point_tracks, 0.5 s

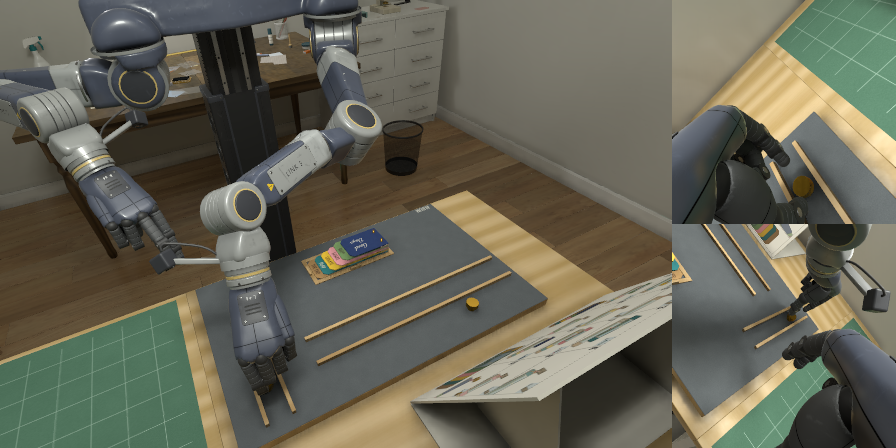R -303 33 654, 7 78 62, 77 35 -53, 96, tips 16 -10 123, 24 105 124, 6 105 125, -10 40 66, -21 39 59. L -108 212 564, 6 79 62, -28 -58 77, 19, tips 15 -23 124, 15 -71 126, 6 -43 75, -10 -40 66, -21 -39 59. Base. Camera 571, -6 -79 -61
0: (124.5, 181.8, 0.580)
1: (136.0, 230.3, 0.685)
2: (172.8, 256.3, 0.624)
3: (0.016, -0.010, 0.123)
4: (0.024, 0.105, 0.124)
5: (0.006, 0.105, 0.125)
6: (-0.010, 0.040, 0.066)
7: (-0.021, 0.039, 0.059)
10: (242.6, 317.1, 0.490)
11: (258.2, 358.9, 0.579)
12: (261.7, 382.5, 0.549)
13: (0.015, -0.023, 0.124)
14: (0.015, -0.071, 0.126)
15: (0.006, -0.043, 0.075)
16: (-0.010, -0.040, 0.066)
17: (-0.021, -0.039, 0.059)
base: (0.000, 0.000, 0.000)

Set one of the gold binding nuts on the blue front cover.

0: (124.6, 181.8, 0.580)
1: (139.3, 232.7, 0.679)
2: (168.9, 253.5, 0.630)
3: (0.015, 0.006, 0.124)
4: (0.024, 0.090, 0.125)
5: (0.006, 0.094, 0.125)
10: (247.7, 328.4, 0.505)
11: (262.2, 367.4, 0.593)
12: (265.8, 391.0, 0.563)
15: (0.006, -0.043, 0.074)
17: (-0.022, -0.039, 0.058)
